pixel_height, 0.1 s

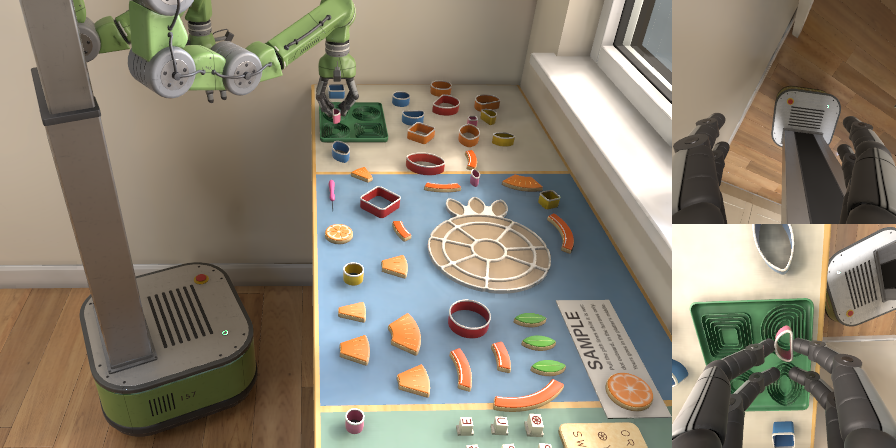R 15 760 1525, 0 100 0, -100 0 -2, 16, tips 18 -16 146, 18 16 147, -18 13 145, -18 -13 146. L -339 759 1641, 0 100 0, 52 0 -85, 126, tips 18 74 147, 18 -74 147, -18 -74 147, -18 74 147. Base. Camera 825, 1 60 80, 100 -2 0

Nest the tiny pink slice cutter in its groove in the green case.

R335108063500500500485t500502499i500497499m500500500r500500500 L205085067
